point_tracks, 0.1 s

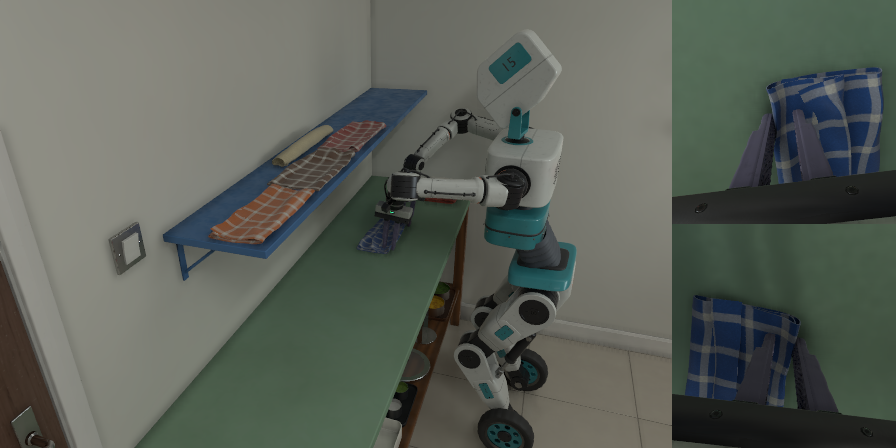R 283 -8 2211, -8 88 48, 93 23 -28, 22. L 200 80 2040, -7 87 48, -93 -23 29, 22. Base. Camera 999, -4 -90 -44
0: (408.4, 194.6, 2.154)
1: (399.3, 219.8, 2.217)
2: (409.2, 222.2, 2.205)
10: (392.0, 216.3, 1.982)
11: (382.8, 242.9, 2.046)
12: (393.5, 245.7, 2.034)
base: (0.000, 0.000, 0.000)

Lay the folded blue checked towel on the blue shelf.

0: (408.0, 195.0, 2.156)
1: (399.0, 220.2, 2.218)
2: (407.7, 222.5, 2.208)
10: (391.7, 216.6, 1.983)
11: (382.6, 243.1, 2.047)
12: (391.7, 245.6, 2.037)
